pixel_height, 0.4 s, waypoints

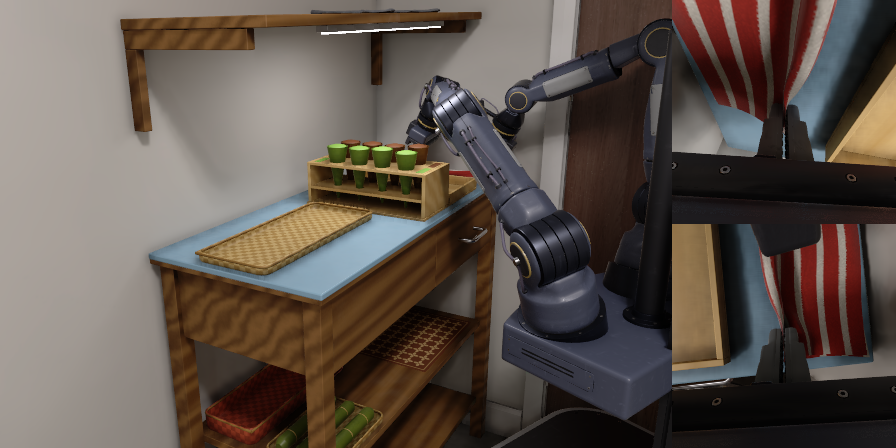R 357 378 1606, -34 87 36, 54 -13 83, 2. L 197 379 1711, -30 89 34, -54 13 -83, 2. Base. Camera 412, -1 30 95, 100 2 0

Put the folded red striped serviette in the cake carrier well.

R468140115518499489502 L399134114528499482498 B500500500
